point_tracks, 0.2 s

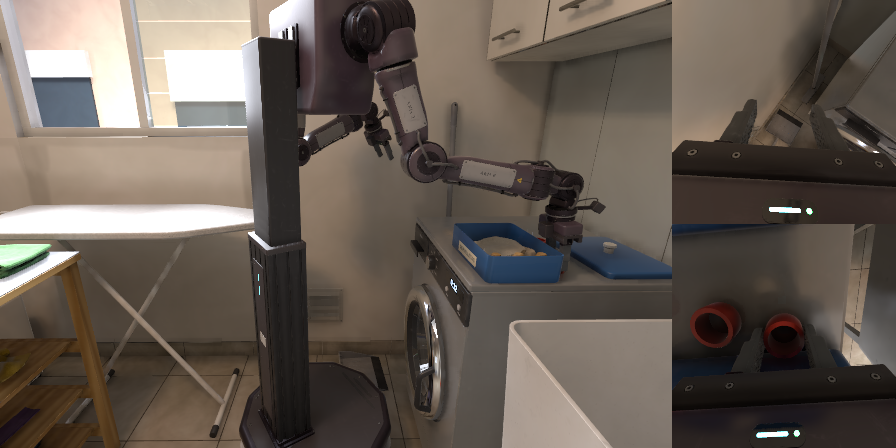R 582 100 943, 11 95 30, 2 30 -95, 44. L 205 -286 1486, 41 71 57, 53 33 -78, 60. Base. Camera 407, 0 -95 -30
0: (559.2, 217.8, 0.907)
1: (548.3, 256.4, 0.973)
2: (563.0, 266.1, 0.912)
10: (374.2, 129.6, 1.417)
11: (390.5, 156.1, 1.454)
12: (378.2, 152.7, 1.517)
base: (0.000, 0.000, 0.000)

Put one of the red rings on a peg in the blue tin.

0: (562.0, 204.5, 0.896)
1: (551.7, 245.0, 0.959)
2: (564.8, 252.9, 0.905)
10: (374.2, 129.6, 1.417)
11: (390.5, 156.1, 1.454)
12: (378.3, 152.7, 1.517)
